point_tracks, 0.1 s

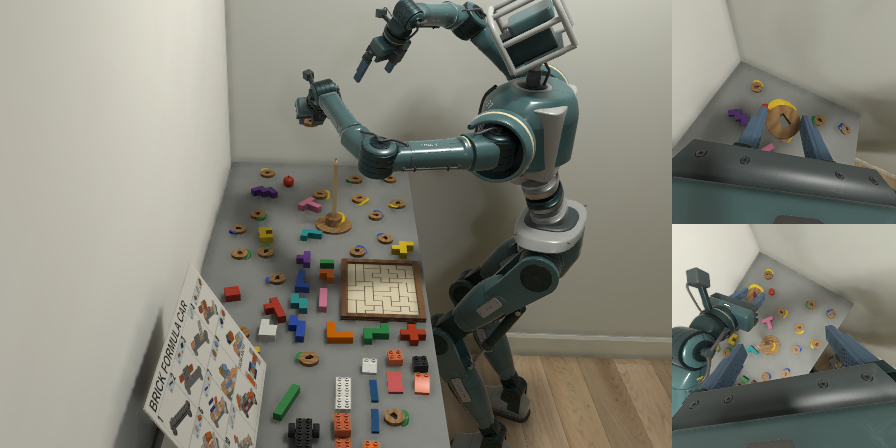R 102 -409 2105, -37 56 74, 72 -33 61, 110. L -72 -300 2239, -19 21 96, 98 -8 21, 45. Base. Camera 1135, 3 -86 -50
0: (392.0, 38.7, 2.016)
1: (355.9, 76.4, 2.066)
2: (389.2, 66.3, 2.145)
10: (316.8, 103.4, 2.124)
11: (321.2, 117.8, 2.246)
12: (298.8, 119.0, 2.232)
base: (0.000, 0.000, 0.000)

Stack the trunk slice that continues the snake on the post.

0: (392.0, 38.7, 2.016)
1: (355.9, 76.4, 2.066)
2: (389.3, 66.3, 2.145)
10: (313.2, 106.7, 2.094)
11: (321.7, 121.8, 2.213)
12: (302.1, 121.5, 2.210)
